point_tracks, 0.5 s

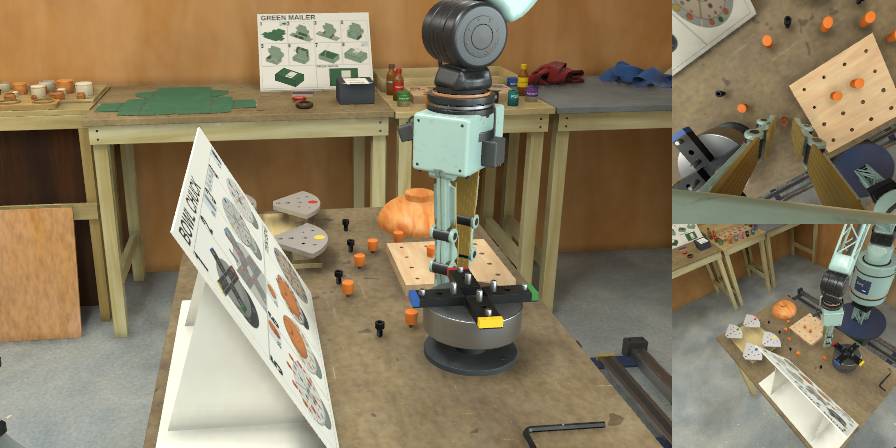R 168 71 1141, 1 94 34, 56 -29 78, 32. Base. Camera 507, -1 -94 -34
0: (455.4, 192.8, 1.100)
1: (443.7, 278.4, 1.120)
2: (459.6, 266.4, 1.161)
base: (0.000, 0.000, 0.000)

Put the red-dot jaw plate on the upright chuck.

0: (454.8, 205.8, 1.106)
1: (443.2, 290.7, 1.127)
2: (459.0, 278.4, 1.167)
